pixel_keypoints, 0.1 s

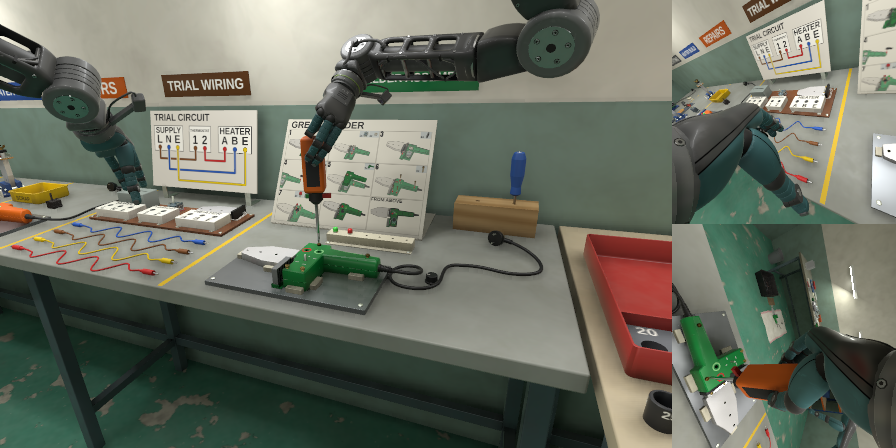R -41 -135 785, -53 78 32, -3 36 -93, 36, tips 18 21 124, 23 72 125, 7 71 125, -10 43 56. L -382 -65 779, 18 89 42, 37 33 -87, 96, tips 15 12 123, 21 -106 124, 4 -106 125, -13 -107 122. Base. Camera 399, -4 -93 -36

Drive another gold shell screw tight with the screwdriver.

R509300478476380474474386490t499535488i498482496m499483493r500500500 L277356500 B500500500
